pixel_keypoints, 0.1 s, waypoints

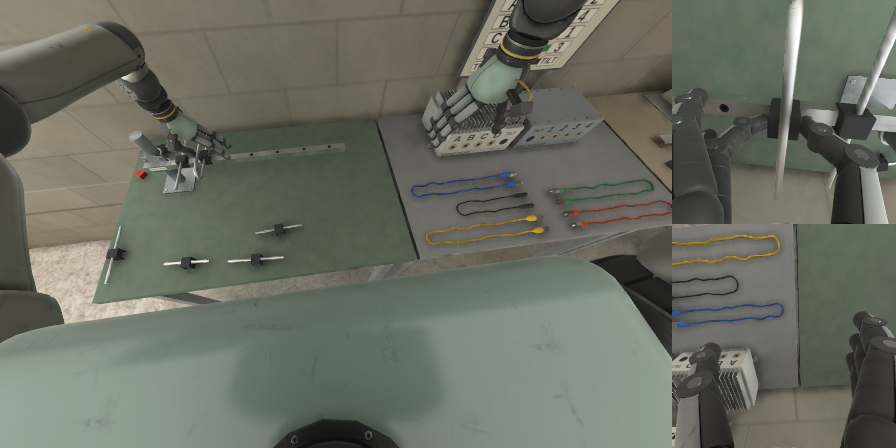R 286 -205 493, -1 43 90, -99 12 -6, 126, tips 0 -75 145, 23 74 147, 0 74 147, -23 74 147. L -425 -223 713, 6 40 91, -99 15 0, 24, tips 0 22 143, 23 -79 145, 0 -20 145, -23 -79 145. Base. Camera 702, 0 -43 -90

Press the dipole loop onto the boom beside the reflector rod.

R664276501659355500596364501 L340351507363397506372395506t500463478i500500500m500552461r500500500 B500500500
